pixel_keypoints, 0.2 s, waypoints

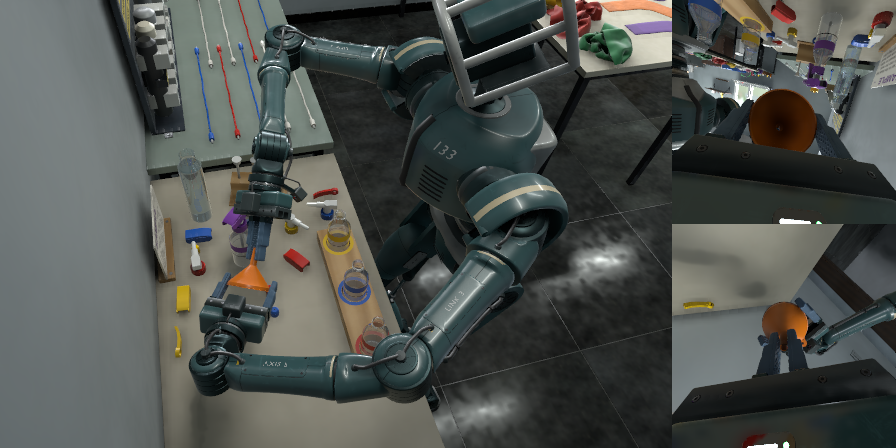R -154 58 983, -13 99 -7, 82 6 -57, 11. L -165 116 979, 15 -56 81, -98 -17 7, 81. Base. Camera 1087, 4 -63 -78

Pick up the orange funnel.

R428452501407541512434547488 L394656500391582500438596500 B500500500
